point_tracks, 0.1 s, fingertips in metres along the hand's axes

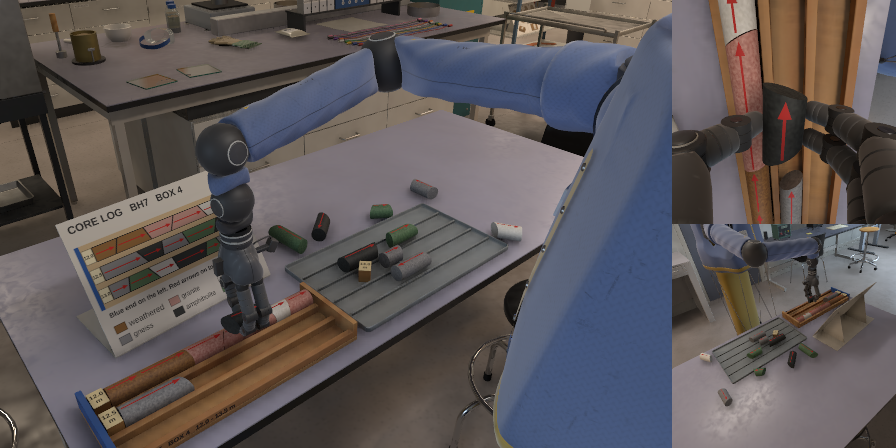R -183 185 1146, 0 86 51, 58 42 -70, 36, tips 0 -30 176, 15 28 178, -15 28 178. Base. Camera 857, 0 -86 -51
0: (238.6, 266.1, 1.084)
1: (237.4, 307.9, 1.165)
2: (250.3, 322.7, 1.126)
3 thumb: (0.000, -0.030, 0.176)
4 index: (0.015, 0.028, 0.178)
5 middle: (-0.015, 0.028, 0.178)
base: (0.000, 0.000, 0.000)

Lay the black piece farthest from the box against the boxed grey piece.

0: (214.0, 278.8, 1.050)
1: (215.6, 323.0, 1.126)
2: (225.6, 334.3, 1.099)
3 thumb: (0.000, -0.002, 0.164)
4 index: (0.015, 0.005, 0.170)
5 middle: (-0.015, 0.004, 0.169)
